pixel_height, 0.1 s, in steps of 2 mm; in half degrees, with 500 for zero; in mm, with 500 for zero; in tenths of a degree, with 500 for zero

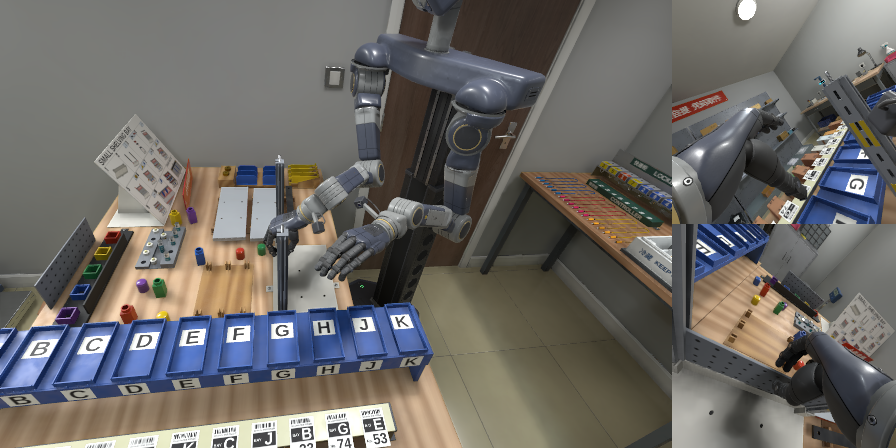R -95 650 694, -7 100 -1, -100 -7 -3, 19, tips 15 30 124, 24 64 126, 7 64 125, -10 40 66, -21 39 60. L 43 494 475, -52 68 -53, 44 74 52, 96, tips 15 12 123, 21 -106 124, 4 -106 125, -13 -107 122, -28 -104 102. Base. Camera 1610, 6 61 79, 100 -10 0

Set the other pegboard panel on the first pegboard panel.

R280244492t500500500i501501500m500500500r500500500l501499500 L332271558500500500500 B500500500
